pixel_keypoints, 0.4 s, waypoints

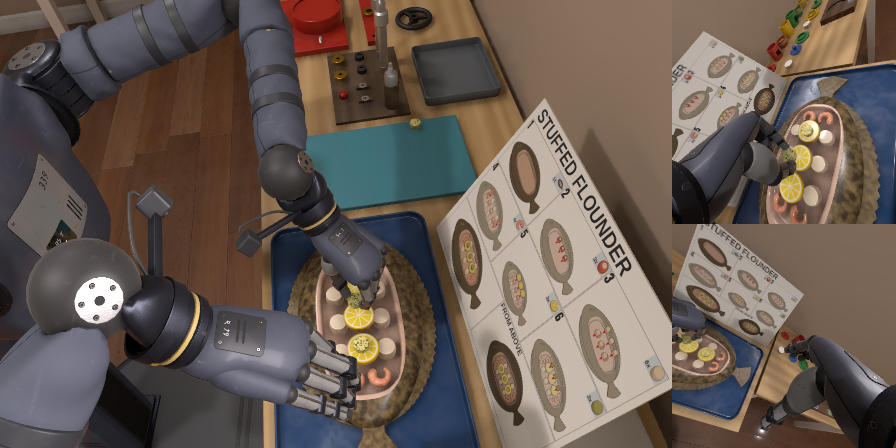R -48 147 550, 11 62 78, 99 -7 -9, 96, tips 15 -12 123, 21 106 124, 4 106 125, -13 107 122, -28 104 102. L 29 108 843, 11 61 78, -78 -43 45, 9, tips 15 -30 124, 16 -62 125, 7 -45 63, -10 -43 56, -22 -42 51. Base. Camera 824, -11 -62 -78

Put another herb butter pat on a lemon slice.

R423635501 L511543501514608498524617503t501489497i501511497m500500500r500500500l501501501
